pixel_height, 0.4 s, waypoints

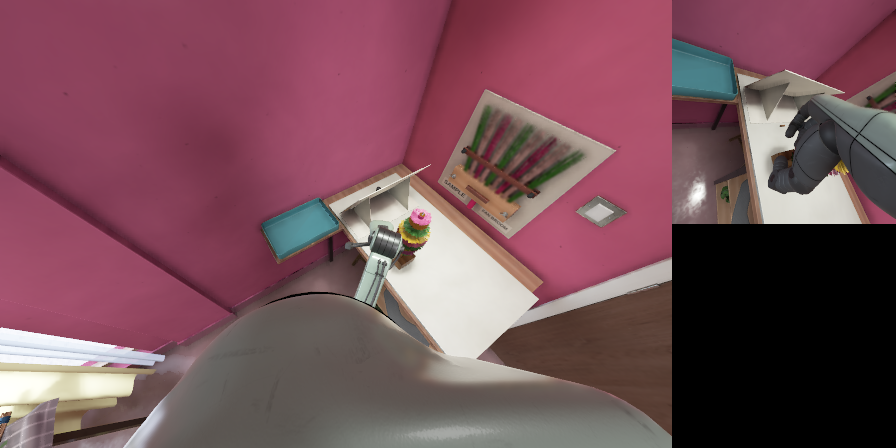R 143 732 413, 6 100 -1, 17 0 98, 22, tips 22 28 129, 22 85 131, 8 52 90, -14 49 80. Base. Head -14 55. Camera 997, 0 82 57, 100 0 0

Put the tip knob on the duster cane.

R373244265t500500500i500500500m500500500r500500499 B602508594 E500500
